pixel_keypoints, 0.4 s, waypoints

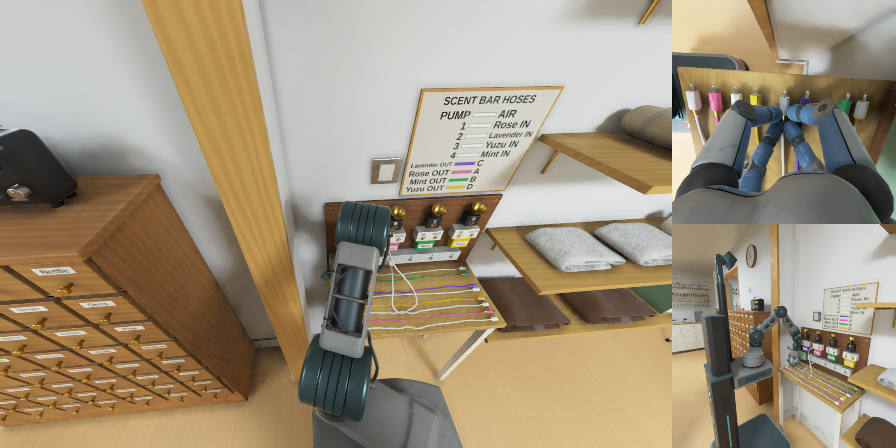R 30 284 875, -18 75 63, 58 -43 69, 10, tips 0 -16 157, 19 0 158, 0 13 158, -14 0 158. Base. Camera 811, 0 -75 -66

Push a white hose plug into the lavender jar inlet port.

R514580501505611505508606496t500506498i490500496m500490495r510500495 B500500500
